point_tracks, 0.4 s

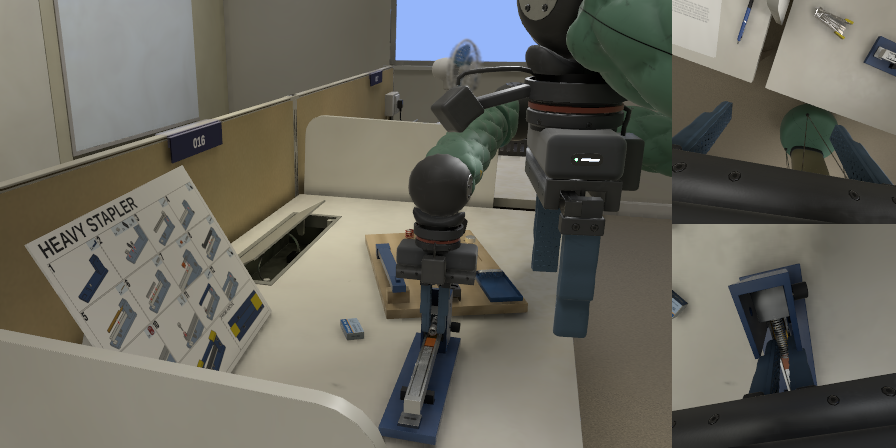R 145 146 964, 0 96 27, 96 8 -26, 11. L 166 45 490, 1 95 30, 16 -29 94, 110. Camera 500, 0 -95 -30
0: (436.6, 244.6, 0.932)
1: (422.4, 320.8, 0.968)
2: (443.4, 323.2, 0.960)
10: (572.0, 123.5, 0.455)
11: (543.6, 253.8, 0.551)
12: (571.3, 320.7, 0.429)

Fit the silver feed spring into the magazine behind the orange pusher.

0: (436.8, 247.6, 0.935)
1: (423.9, 323.9, 0.969)
2: (442.3, 326.0, 0.962)
10: (571.7, 123.8, 0.455)
11: (543.2, 254.1, 0.552)
12: (570.8, 320.9, 0.429)
